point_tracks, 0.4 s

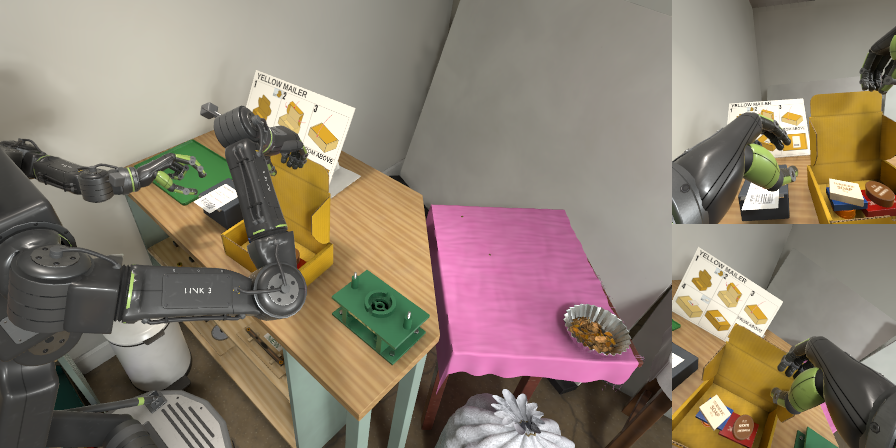R -126 -132 1011, -2 57 82, 61 -64 46, 26, tips 15 26 124, 21 67 125, 4 67 125, -13 68 122, -28 70 109. L -350 -105 1130, 78 40 48, -34 92 -21, 32, tips 15 -23 125, 23 -71 125, 6 -70 125, -10 -40 67, -21 -39 60. Base. Camera 883, 0 -75 -67
0: (273.7, 124.0, 0.913)
1: (271.7, 170.3, 1.000)
2: (285.4, 158.4, 1.022)
3: (0.015, 0.026, 0.124)
4: (0.021, 0.067, 0.125)
5: (0.004, 0.067, 0.125)
6: (-0.013, 0.068, 0.122)
7: (-0.028, 0.070, 0.109)
10: (148.4, 158.5, 1.072)
11: (191.0, 190.5, 1.125)
12: (199.5, 171.7, 1.135)
13: (0.015, -0.023, 0.125)
14: (0.023, -0.071, 0.125)
15: (0.006, -0.070, 0.125)
16: (-0.010, -0.040, 0.067)
17: (-0.021, -0.039, 0.060)
base: (0.000, 0.000, 0.000)

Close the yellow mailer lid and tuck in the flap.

0: (289.8, 107.8, 0.938)
1: (290.5, 152.9, 1.030)
2: (303.4, 140.5, 1.048)
3: (0.015, 0.027, 0.124)
10: (137.4, 167.3, 1.090)
11: (181.7, 192.6, 1.161)
12: (188.7, 173.7, 1.158)
